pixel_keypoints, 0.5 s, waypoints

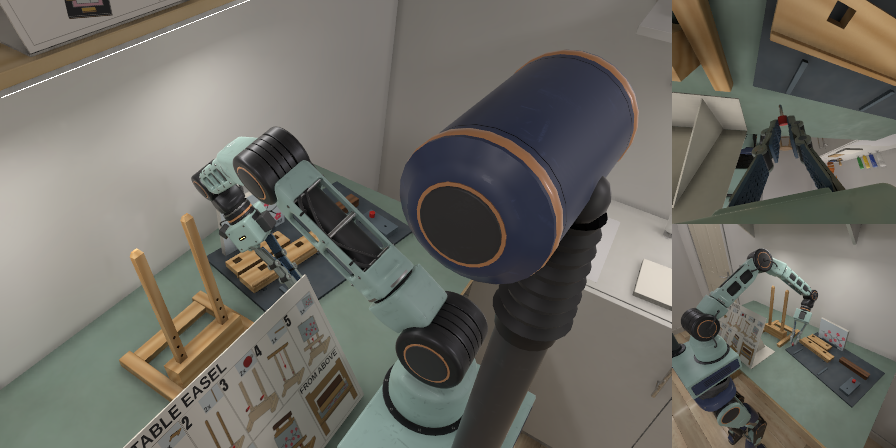R -97 122 1227, 57 77 30, 23 -50 84, 15. Base. Camera 1003, 4 -75 -66

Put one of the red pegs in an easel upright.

R425533471430618454435614446 B500500500
